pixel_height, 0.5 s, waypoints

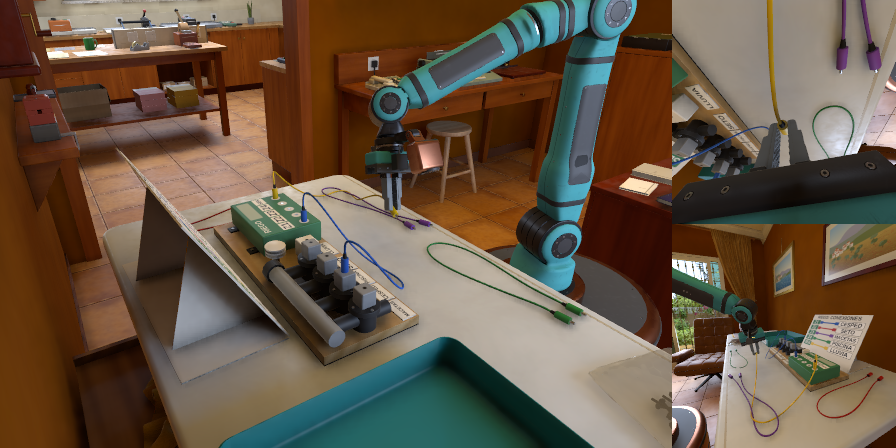R 126 458 989, 5 90 -42, 86 18 47, 12. Camera 558, 0 46 89, 100 1 0

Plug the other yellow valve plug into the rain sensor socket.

R373196138541468544488
